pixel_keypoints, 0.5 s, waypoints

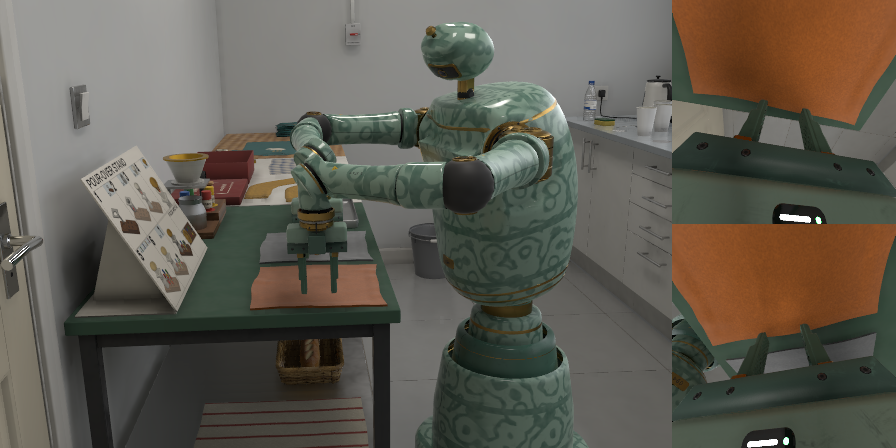R -37 62 1541, 4 96 26, -100 4 0, 45. L -32 119 1320, 3 97 26, 100 -3 1, 45. Base. Camera 492, -2 -97 -25

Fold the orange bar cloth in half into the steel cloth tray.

R478479502495556501466557501 L476520504495608504462610505
